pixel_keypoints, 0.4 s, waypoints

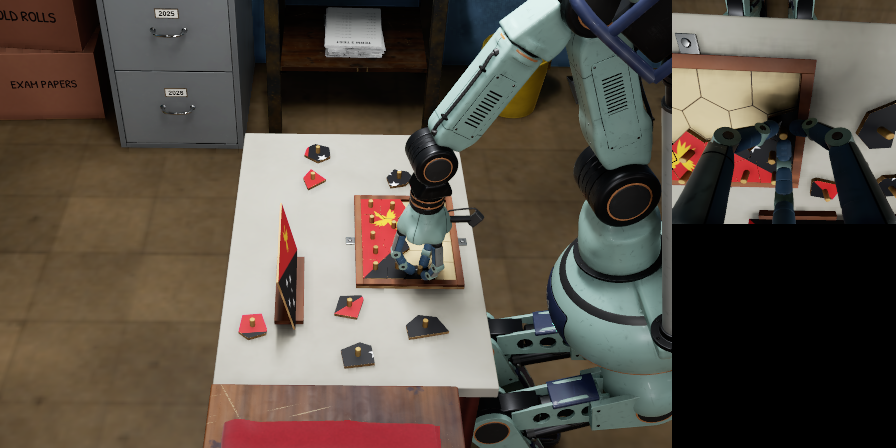R 153 79 1665, -1 75 66, -47 58 -67, 16, tips 0 -16 146, 14 8 146, -13 8 146. Base. Camera 1178, 1 -75 -66

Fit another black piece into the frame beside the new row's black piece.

R589461494587528495578547493t500499500i501500500m500500500 B500500500
